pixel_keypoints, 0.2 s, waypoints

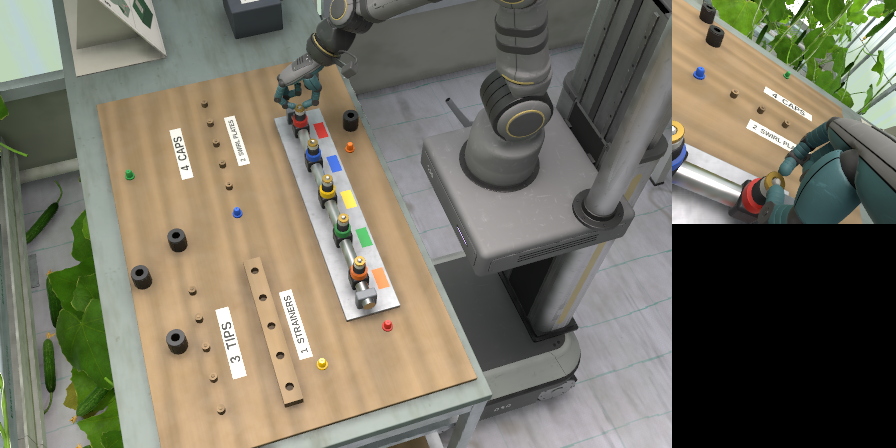R -71 -217 1414, 3 69 73, -100 6 -1, 6, tips 14 25 91, 15 49 92, 5 38 53. Base. Camera 1135, 0 -57 -82

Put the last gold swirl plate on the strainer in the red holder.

R457246501466327500457327501t500506497i501494497m500500501 B500500500
